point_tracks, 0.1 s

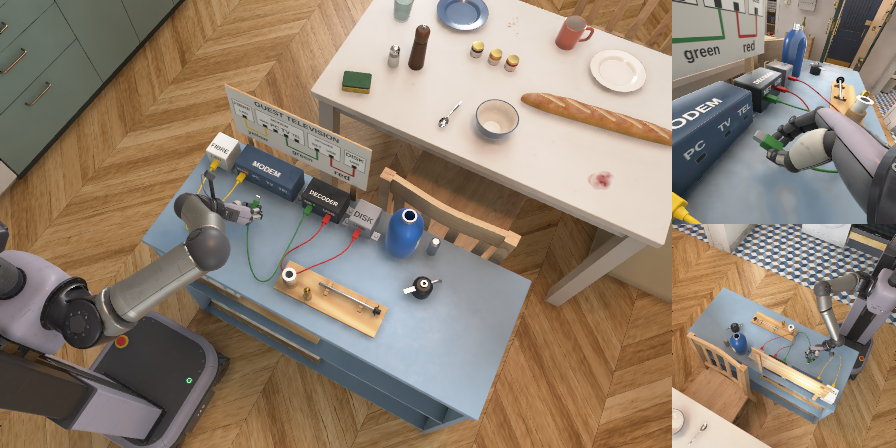R -230 -47 1443, 29 -19 94, 89 42 -18, 11, tips 13 27 104, 20 51 105, 5 52 105, -8 36 47. Base. Camera 1352, 1 -42 -91
0: (232.1, 213.7, 1.330)
1: (247.6, 203.8, 1.446)
2: (257.3, 208.5, 1.440)
3: (0.013, 0.027, 0.104)
4: (0.020, 0.051, 0.105)
5: (0.005, 0.052, 0.105)
6: (-0.008, 0.036, 0.047)
base: (0.000, 0.000, 0.000)

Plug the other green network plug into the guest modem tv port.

0: (234.3, 208.3, 1.335)
1: (250.9, 203.5, 1.452)
2: (257.0, 206.5, 1.448)
3: (0.014, 0.040, 0.100)
4: (0.018, 0.044, 0.103)
5: (0.005, 0.045, 0.102)
6: (-0.008, 0.035, 0.047)
